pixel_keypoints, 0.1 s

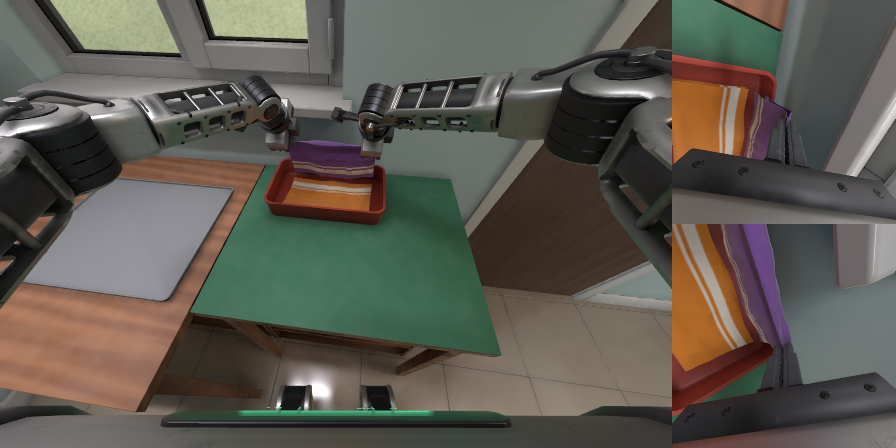R 96 -211 616, 9 1 100, 10 -99 0, 2. L -127 -236 635, 8 0 100, 11 -99 -1, 2. Base. Head 0 51. Camera 1303, 0 -62 -78

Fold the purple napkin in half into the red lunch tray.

R535378529531408523532400524 L441366528455391523454397522 B500500500 E501500
